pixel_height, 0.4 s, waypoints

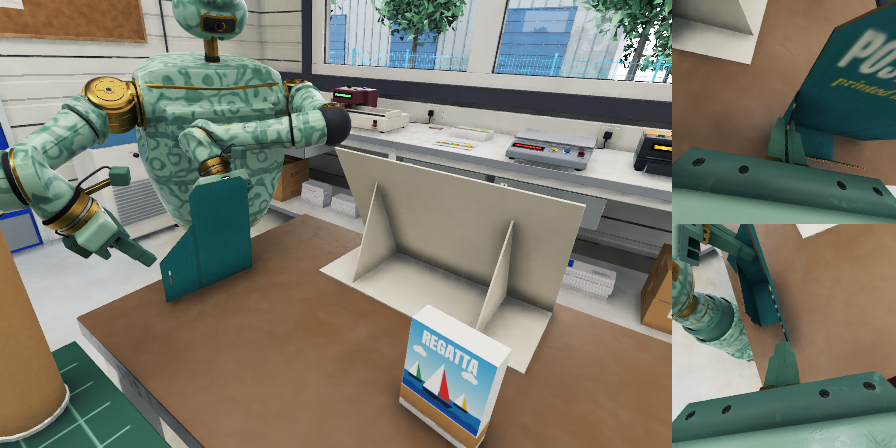R -314 327 532, 44 80 40, 67 1 -74, 0. L -189 343 693, 46 77 -43, -68 -1 -74, 1. Base. Camera 429, 1 43 90, 100 -3 0

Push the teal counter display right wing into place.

R160263078499500501500 L243228082501500500499 B500500499
